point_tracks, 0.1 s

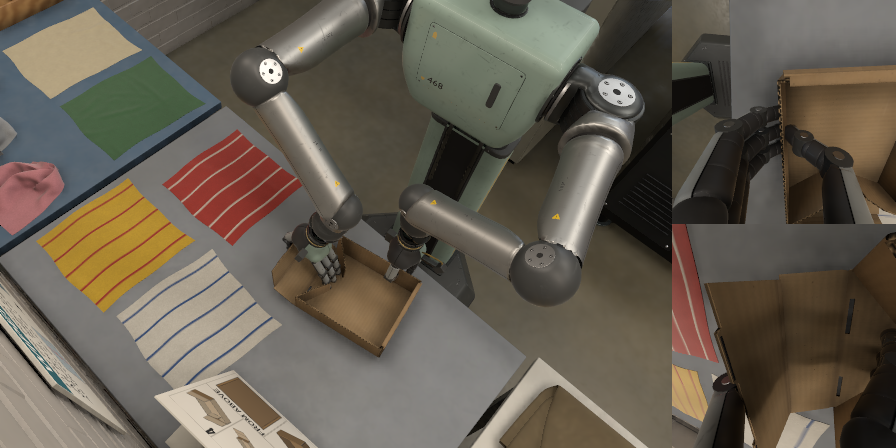R -90 72 1303, -34 32 88, 78 62 7, 95, tips 0 -10 144, 23 101 130, 0 102 129, -23 102 129. L 144 113 1289, -10 53 84, -61 63 -47, 0, tips 0 8 143, 23 -9 146, 0 -7 146, -23 -4 145. Base. Camera 1202, 8 -50 -86
0: (312.7, 238.0, 1.197)
1: (278.5, 238.0, 1.299)
2: (316.2, 267.8, 1.308)
3: (0.000, -0.010, 0.144)
4: (0.023, 0.101, 0.130)
5: (0.000, 0.102, 0.129)
6: (-0.023, 0.102, 0.129)
10: (406.5, 245.7, 1.189)
11: (393.4, 273.8, 1.285)
12: (398.1, 268.2, 1.294)
13: (0.000, 0.008, 0.143)
14: (0.023, -0.009, 0.146)
15: (0.000, -0.007, 0.146)
16: (-0.023, -0.004, 0.145)
base: (0.000, 0.000, 0.000)

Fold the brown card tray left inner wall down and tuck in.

0: (313.0, 238.3, 1.197)
1: (279.2, 238.7, 1.299)
2: (316.1, 267.8, 1.307)
3: (0.000, -0.008, 0.143)
4: (0.023, 0.100, 0.130)
5: (0.000, 0.102, 0.128)
6: (-0.023, 0.102, 0.128)
10: (405.2, 248.1, 1.193)
11: (392.0, 276.1, 1.289)
12: (396.7, 270.4, 1.298)
13: (0.000, -0.018, 0.127)
14: (0.023, 0.008, 0.139)
15: (0.000, 0.009, 0.139)
16: (-0.023, 0.007, 0.139)
